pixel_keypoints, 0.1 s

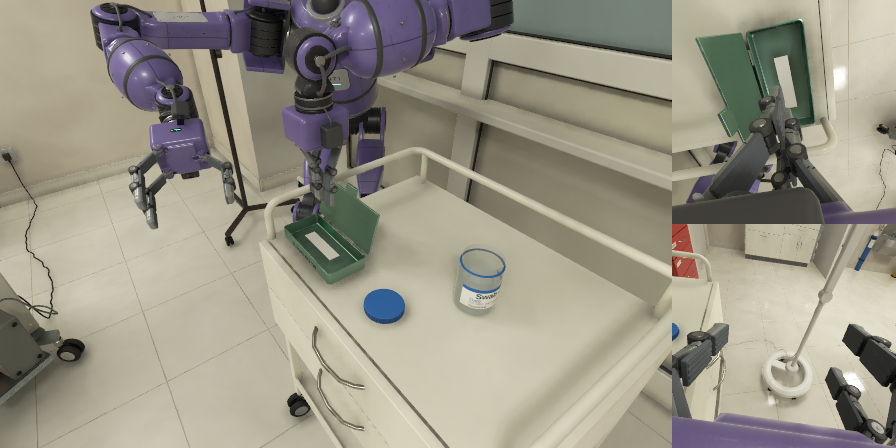R -237 -30 634, 29 80 -53, -95 21 -21, 116. L -29 -62 752, 4 81 59, -83 35 -42, 0. Camera 1259, -4 -81 -59

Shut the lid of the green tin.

R347392499396458499307482498 L493334495491429494502423498
